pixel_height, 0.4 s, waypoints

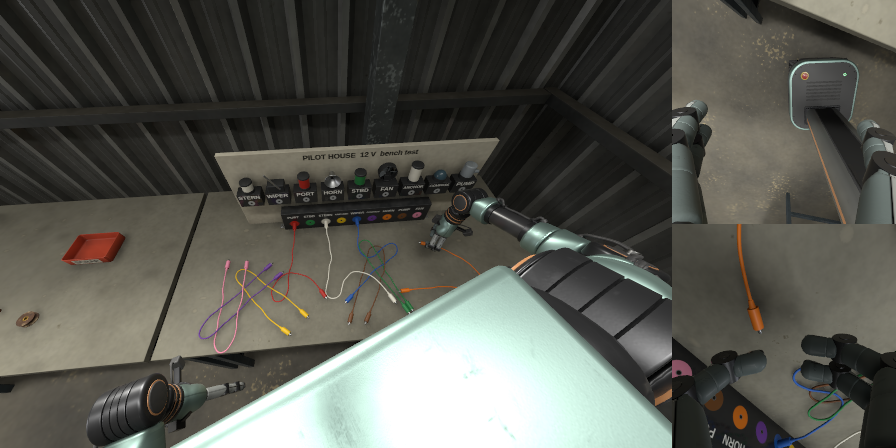R 353 712 451, -14 99 5, -38 0 -93, 27, tips 0 -22 129, 12 21 131, -12 21 131. L -302 667 -19, 1 100 0, 93 -1 36, 126, tips 0 75 145, 12 -74 147, -12 -74 147. Base. Head -26 53. Camera 799, 0 80 60, 100 0 0

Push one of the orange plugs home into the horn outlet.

R429239088500500500501t500499500i500500500m500500500 L205400131500500500500 B478460541
